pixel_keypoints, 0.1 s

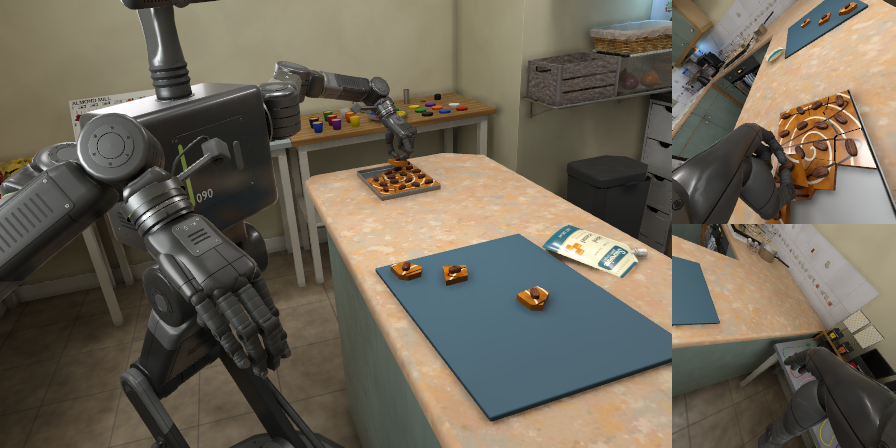R -104 118 548, 10 90 42, 79 18 -59, 96, tips 15 -12 123, 21 106 124, 4 106 125, -13 107 122, -28 104 102. L 196 -195 1547, 11 91 41, -66 -25 71, 3, tips 18 -33 107, 19 -57 109, 7 -45 63, -10 -43 56, -22 -42 51. Base. Camera 1458, -10 -90 -42

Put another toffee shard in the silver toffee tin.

R381513500 L555344531555399528559401533t500494496i501508495m500501501r500500500l500500500 B500500500
